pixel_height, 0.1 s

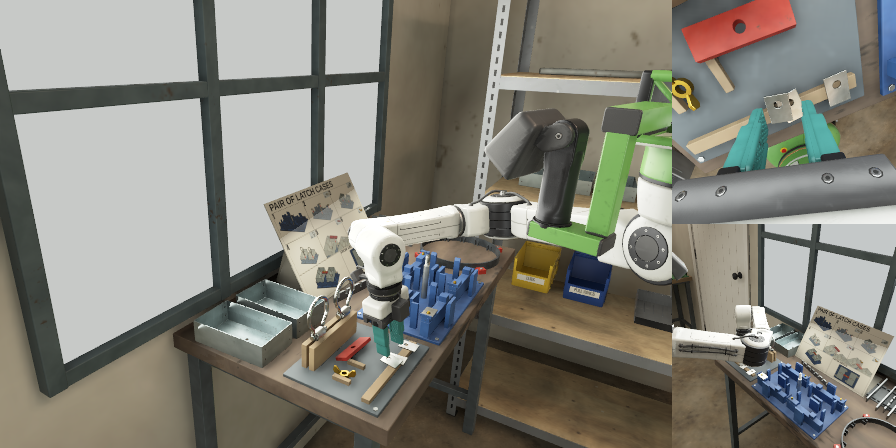R 128 576 862, 15 99 6, 67 -14 73, 38. Base. Camera 630, 1 34 94, 100 -2 0

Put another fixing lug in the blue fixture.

R389346047496498495500 B500500500
